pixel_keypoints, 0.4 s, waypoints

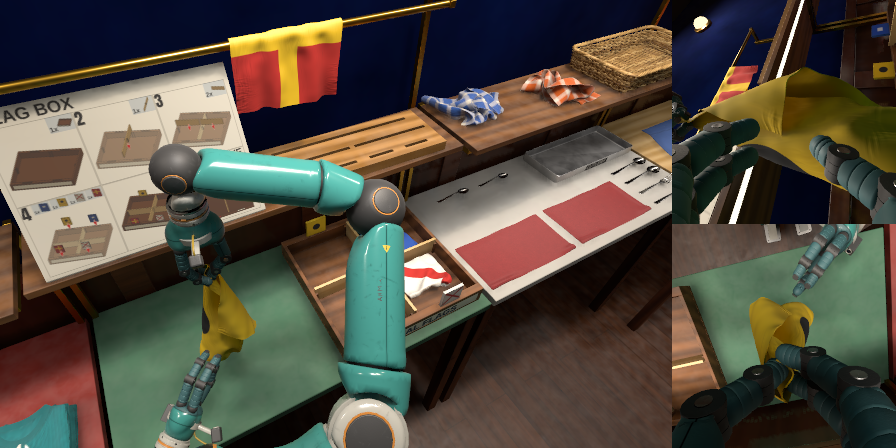R -229 89 764, -3 70 71, -95 21 -24, 0, tips 0 -5 146, 12 2 147, -12 7 147. L -250 278 864, 37 -87 32, -3 34 94, 36, tips 0 28 146, 12 -25 146, -12 -26 147. Base. Camera 1795, 2 -70 -71

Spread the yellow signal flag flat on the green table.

R358503501378571501366575501t500512495i500492496m500492497 L359794499387703497378700504t500500499i500500500m500500500 B500500500
